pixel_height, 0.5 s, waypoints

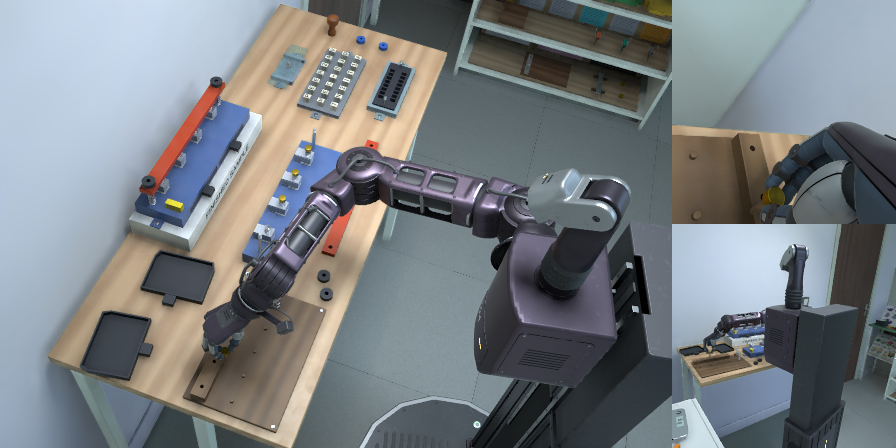R -106 1218 593, -1 100 0, -90 -1 -43, 8, tips 12 29 104, 21 50 106, 5 48 105, -8 33 52, -17 33 47. Base. Camera 1284, 7 80 59, 100 -8 0

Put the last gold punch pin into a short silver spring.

R238291110500502500492t501513495i498492497m500495497r500500496l500500497
